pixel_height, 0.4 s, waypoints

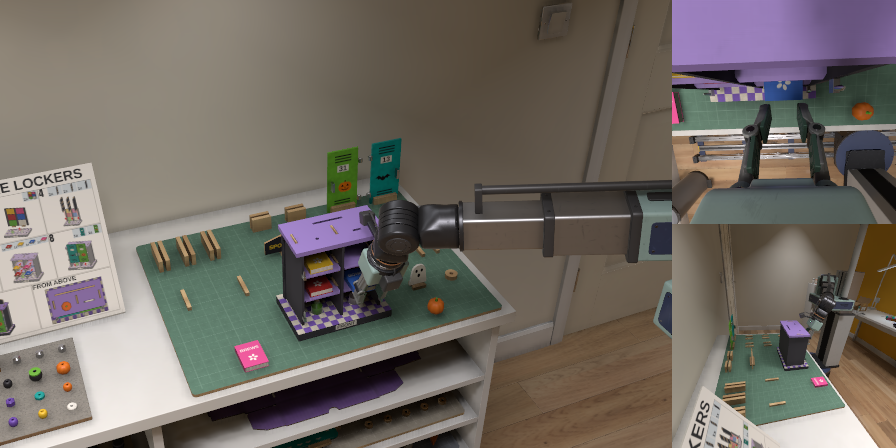R 79 996 1222, -16 91 37, 92 0 39, 34. Base. Camera 1095, 1 57 82, 100 -1 0

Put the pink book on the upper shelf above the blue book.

R369290099500500500490
